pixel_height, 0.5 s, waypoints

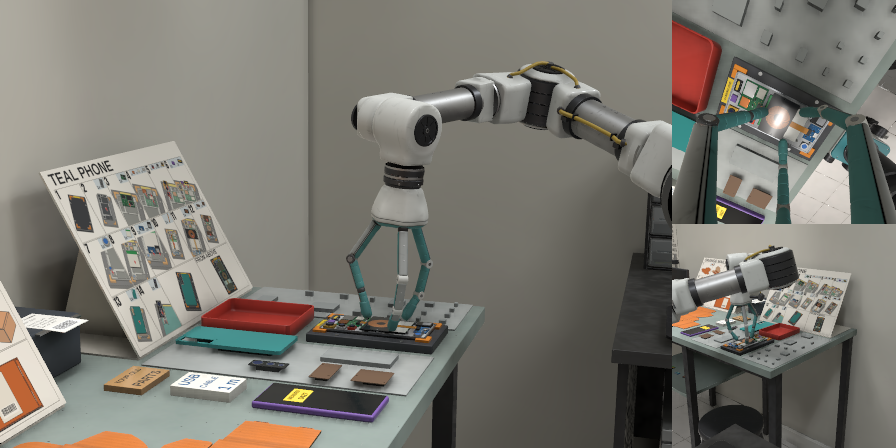R 82 441 1533, -9 100 3, 92 9 -38, 56, tips 0 -34 200, 29 17 199, -32 16 200. Base. Camera 476, 0 19 98, 100 0 0

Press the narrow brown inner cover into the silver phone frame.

R387301053493495479510t500495500i505503500m498504500 B500500500
